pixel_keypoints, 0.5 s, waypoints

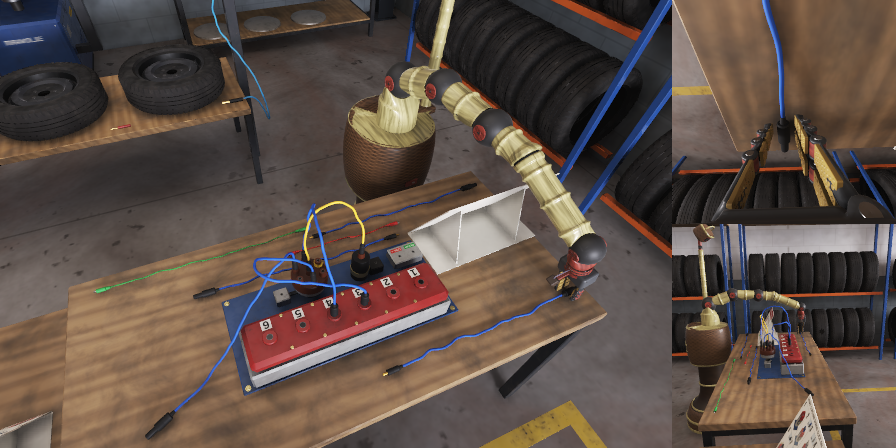R 729 208 1211, 30 52 80, -39 -70 60, 35. Base. Camera 1059, 1 -66 -75

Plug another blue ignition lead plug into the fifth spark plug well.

R737573502
